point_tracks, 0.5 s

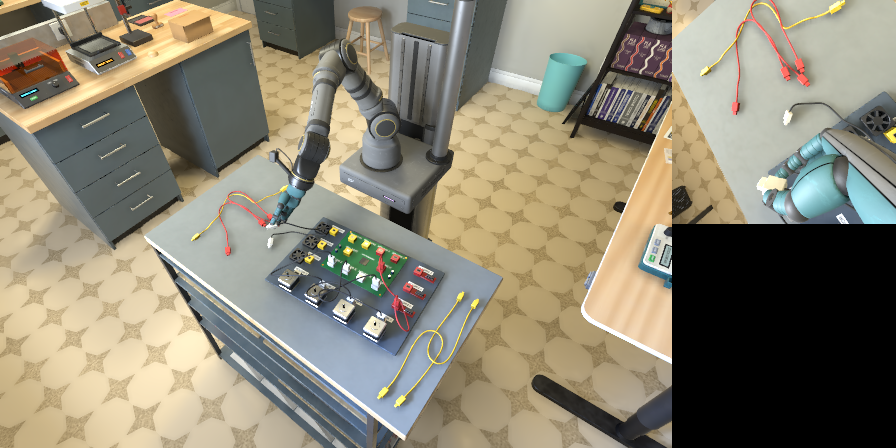R -156 -3 1027, -52 83 -21, 5 27 96, 5, tips 13 29 104, 12 55 106, 5 38 53. Base. Camera 1758, -5 -68 -73
0: (299.2, 183.6, 1.052)
1: (272.6, 220.4, 1.015)
2: (274.5, 223.1, 1.039)
3: (0.013, 0.029, 0.104)
4: (0.012, 0.055, 0.106)
5: (0.005, 0.038, 0.053)
base: (0.000, 0.000, 0.000)

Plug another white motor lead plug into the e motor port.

0: (303.7, 187.2, 1.040)
1: (275.1, 224.2, 1.015)
2: (278.5, 227.0, 1.032)
3: (0.014, 0.037, 0.101)
4: (0.014, 0.046, 0.103)
